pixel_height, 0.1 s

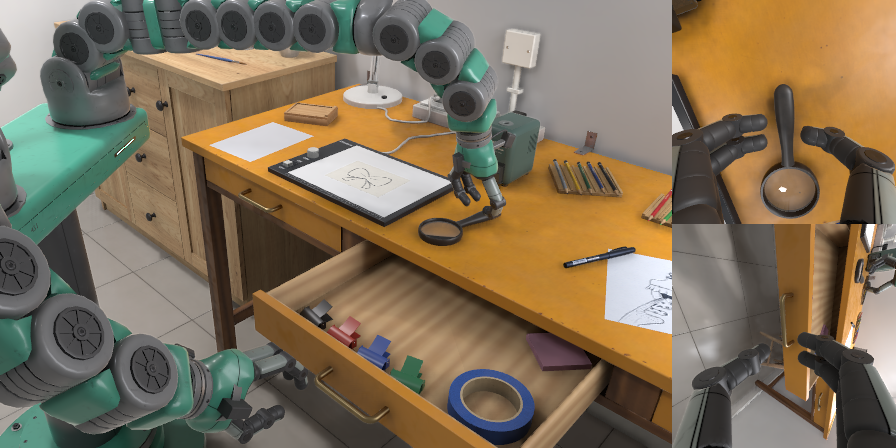R -64 556 547, 56 62 55, 44 -79 43, 30, tips 0 -24 145, 12 23 147, -12 23 146. L 267 539 998, 20 97 12, 41 3 -91, 32, tips 0 25 130, 12 -24 130, -12 -24 130. Camera 665, 0 50 87, 100 0 0

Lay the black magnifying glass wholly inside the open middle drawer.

R282394109500500500501t500500500i500501499m500501500 L478216109500502501500t500500500i500500500m500500500
